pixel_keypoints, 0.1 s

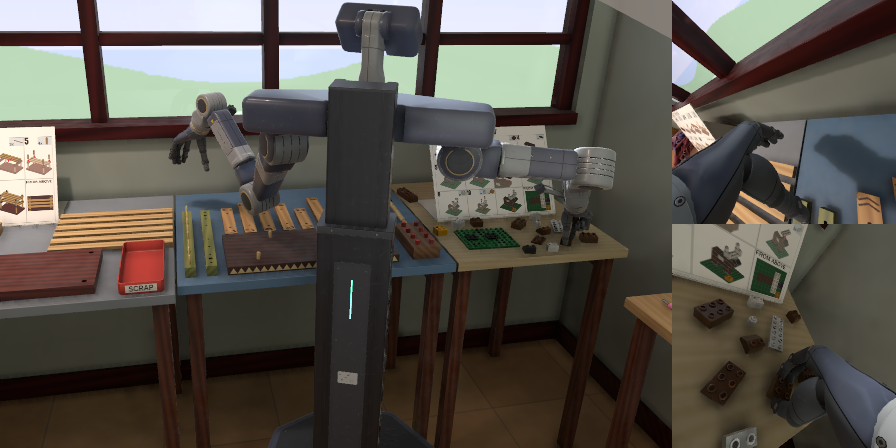R 692 44 1949, -3 92 39, 50 -33 80, 26, tips 15 28 124, 24 68 125, 6 68 125, -9 40 61, -21 40 55. L -442 -188 2027, -3 92 39, 78 27 -57, 96, tips 15 12 123, 21 -106 124, 4 -106 125, -13 -107 122, -28 -104 102. Base. Camera 804, 3 -92 -39

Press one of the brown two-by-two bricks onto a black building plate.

R735465500728523503730518497t503531488i498483494m499484493r500500498l500500498 L356353500 B500500500
